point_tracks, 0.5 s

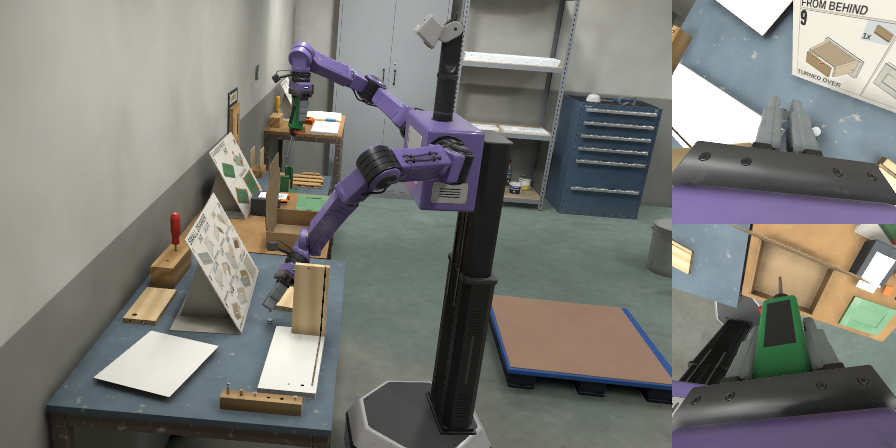R -131 -380 2296, -6 94 32, -45 -31 83, 46. L -182 218 1765, -53 80 -27, -34 9 94, 13. Base. Camera 878, 7 -94 -33
0: (299.5, 81.0, 2.258)
1: (301.9, 117.1, 2.269)
2: (294.3, 113.8, 2.324)
10: (292.5, 266.9, 1.798)
11: (266.7, 303.0, 1.781)
12: (269.6, 303.2, 1.750)
base: (0.000, 0.000, 0.000)

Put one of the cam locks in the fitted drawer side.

0: (299.7, 80.8, 2.257)
1: (301.5, 116.7, 2.272)
2: (295.0, 113.9, 2.319)
10: (298.5, 263.7, 1.806)
11: (277.1, 301.7, 1.779)
12: (276.5, 300.0, 1.760)
